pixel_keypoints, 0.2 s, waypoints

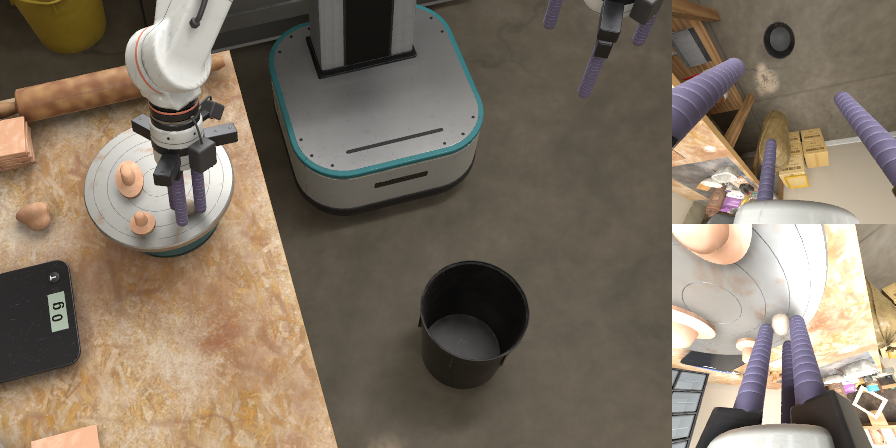R -212 -21 1205, -3 74 67, 92 -24 31, 25. L 327 -223 1090, 2 47 88, 96 -24 11, 116. Camera 2018, -2 -47 -88

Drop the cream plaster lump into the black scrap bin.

R342374500337481501363472499 L778142500801221500703256500
